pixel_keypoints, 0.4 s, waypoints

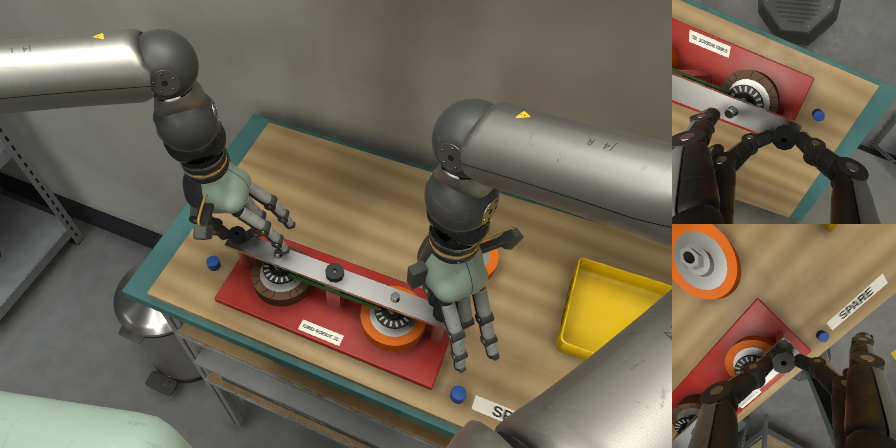R 147 117 784, 6 63 77, 43 68 -59, 21, tips 0 -20 145, 23 84 143, 0 18 146, -23 77 145. L -153 12 872, 11 59 80, -99 -4 17, 22, tips 0 21 145, 23 -78 145, 0 -19 146, -23 -79 145. Base. Camera 838, -4 -58 -82

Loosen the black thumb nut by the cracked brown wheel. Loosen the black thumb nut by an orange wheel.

R610556494596622488615627511t500509497i500506496m500487496r500501499 L380440494394518490407502508t500492497i500498500m500512496r500500500 B500500500
